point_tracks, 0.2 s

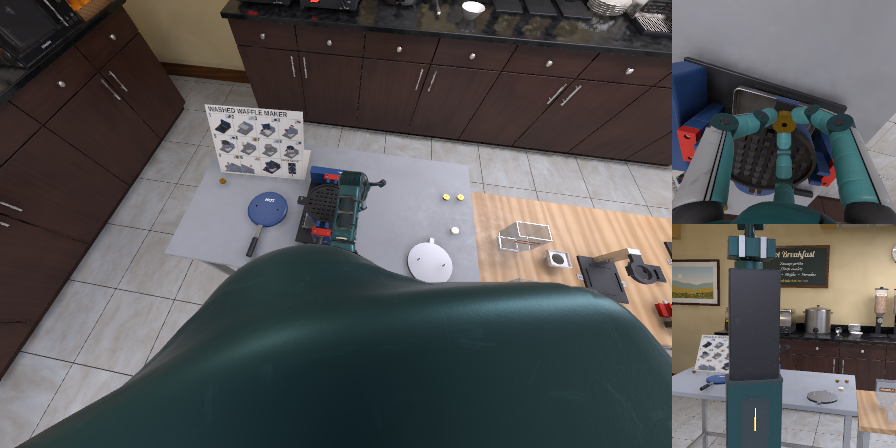R 72 -79 883, 0 42 91, -38 84 -39, 20, tips 0 -18 151, 16 9 151, -16 9 151. Base. Camera 902, 0 -43 -90
0: (355.7, 185.3, 0.775)
1: (354.9, 198.8, 0.891)
2: (351.4, 206.9, 0.875)
3: (0.000, -0.018, 0.151)
4: (0.016, 0.009, 0.151)
5: (-0.016, 0.009, 0.151)
base: (0.000, 0.000, 0.000)

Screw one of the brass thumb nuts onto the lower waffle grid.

0: (355.7, 185.5, 0.776)
1: (355.0, 198.6, 0.893)
2: (351.3, 207.4, 0.876)
3: (0.000, 0.012, 0.131)
4: (-0.021, -0.012, 0.120)
5: (0.021, -0.013, 0.120)
